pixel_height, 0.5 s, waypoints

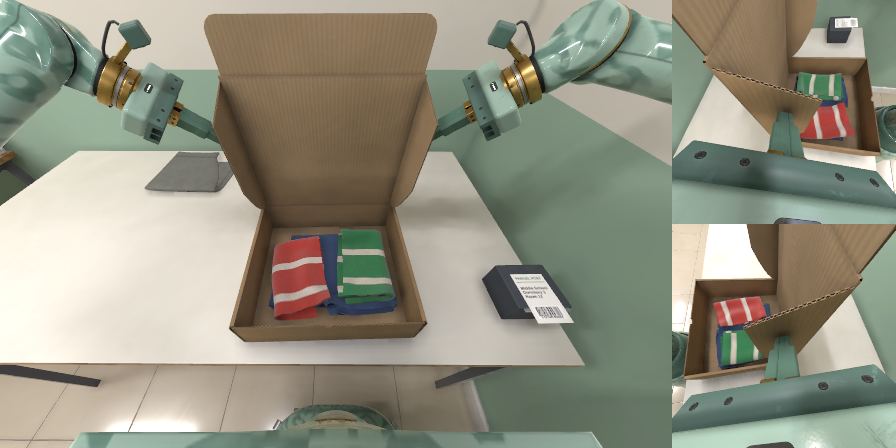R 182 207 410, -71 67 20, -1 -30 95, 0. L -219 205 398, 71 67 21, 2 29 -96, 0. Base. Head 0 49. Camera 566, 0 75 66, 100 0 0

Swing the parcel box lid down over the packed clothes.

R426143351500500500501 L222145353500500500500 B500500500
